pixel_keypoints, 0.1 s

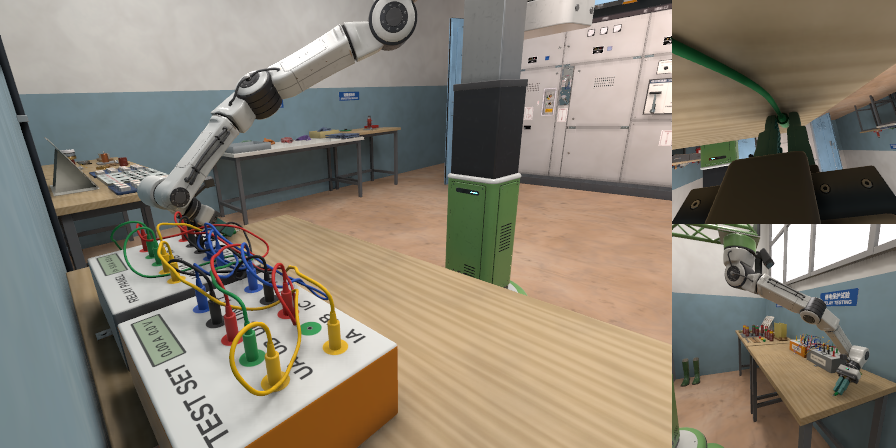R -313 18 1031, 50 42 76, -78 -16 61, 13. Base. Camera 335, -6 -95 -31

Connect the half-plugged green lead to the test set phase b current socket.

R358480500393509504388507497 B500500500
